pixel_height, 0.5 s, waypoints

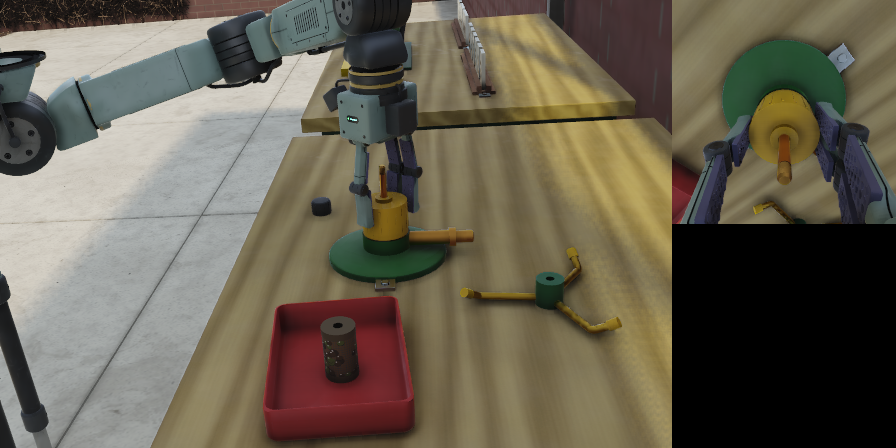R 30 360 851, 0 100 0, 73 0 68, 55. Base. Camera 431, -3 41 91, 100 8 0

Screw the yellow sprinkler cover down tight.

R383203071500500500511 B500500500
